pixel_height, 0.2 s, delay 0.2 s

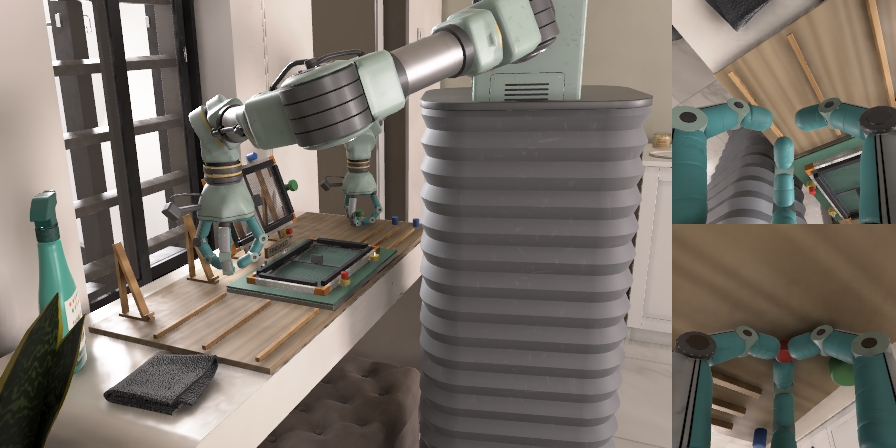R 49 490 1645, 0 100 0, 41 0 91, 9, tips 0 -12 132, 11 6 131, -11 6 131. L -184 361 975, 0 100 0, -90 0 44, 22, tips 0 19 133, 16 -10 133, -17 -10 133. Base. Camera 504, -1 28 96, 100 3 0

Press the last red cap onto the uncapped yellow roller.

R359213050500501500501t500520483i474485474m525486473 L230269144500500500500t500500500i500500500m500500500 B500500500
